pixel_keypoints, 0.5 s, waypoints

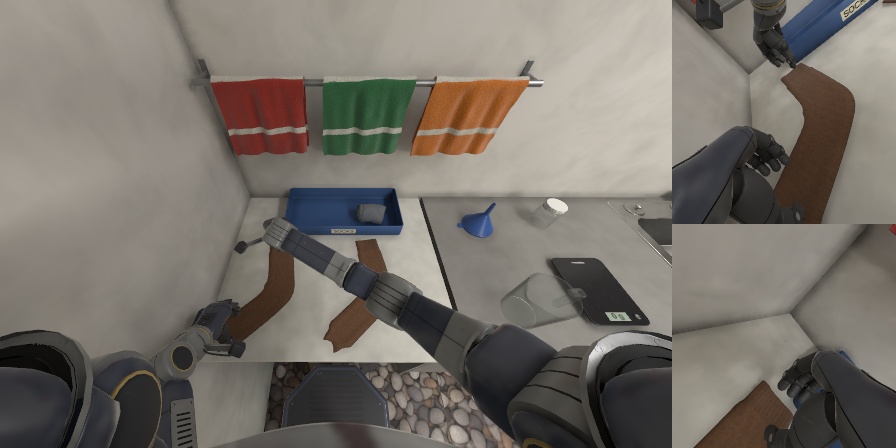R -207 61 775, -3 56 83, -43 -75 50, 42, tips 15 18 124, 21 76 125, 4 75 125, -13 76 122, -28 78 109. L -282 277 613, 0 59 80, 8 80 -59, 48, tips 15 -15 124, 21 -78 125, 4 -78 125, -12 -79 121, -28 -81 109. Base. Head 0 52. Camera 985, 0 -62 -79

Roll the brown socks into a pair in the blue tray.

R433510542443550529438526538t500500500i500500500m500500500r500500500l500500500 L385635561399673549404631554t500500500i500501500m500500500r500500500l500500500 B500500500
